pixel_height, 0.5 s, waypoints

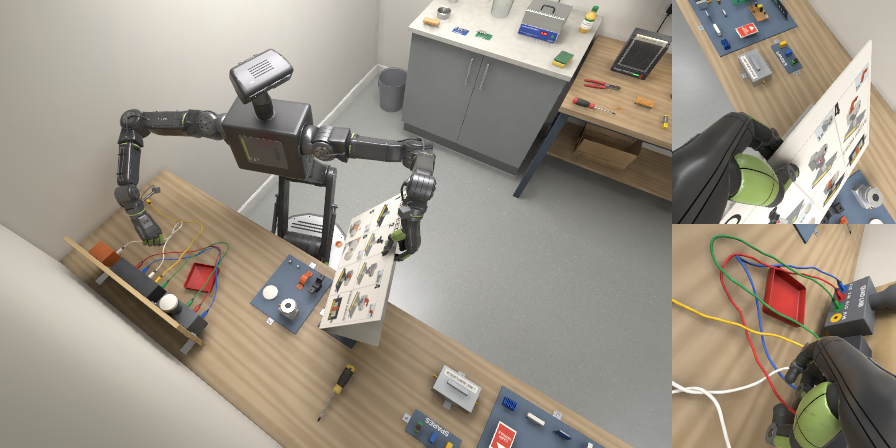R -789 1254 725, -33 94 -11, 74 18 -65, 14, tips 17 27 106, 17 67 108, 6 43 74, -10 40 66, -21 39 60. L 94 959 497, -69 72 -5, -56 -50 66, 0, tips 22 -46 121, 23 -59 124, 6 -52 122, -10 -43 56, -22 -42 51. Base. Camera 1364, -5 85 53, 100 5 0

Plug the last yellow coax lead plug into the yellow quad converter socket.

R154240109500500500501t500500500i500501500m500500500r500500500l500500500 L386251405501500501500t497460467i496526486m499519487r500499500l501501501 B494453529
